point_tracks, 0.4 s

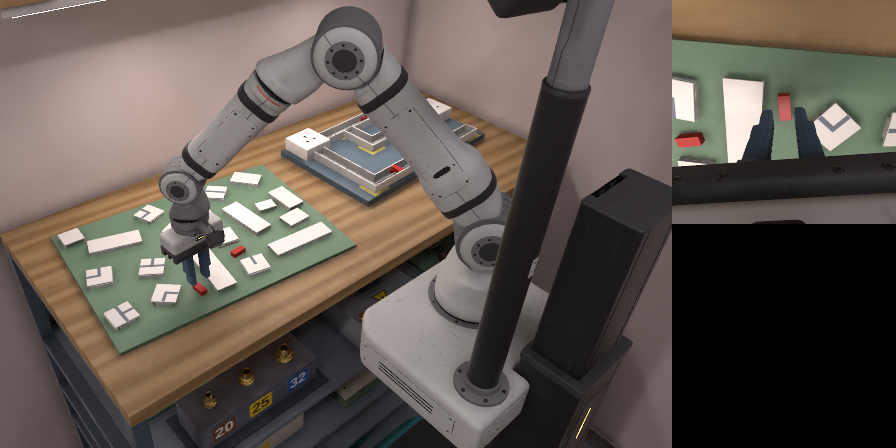R -269 99 1185, -3 79 61, -69 43 -58, 21. Base. Camera 1744, 4 -79 -61
0: (190.0, 225.2, 1.112)
1: (205.8, 268.7, 1.197)
2: (188.6, 278.7, 1.173)
base: (0.000, 0.000, 0.000)

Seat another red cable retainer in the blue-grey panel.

0: (191.9, 236.7, 1.127)
1: (207.3, 278.9, 1.213)
2: (190.3, 288.8, 1.189)
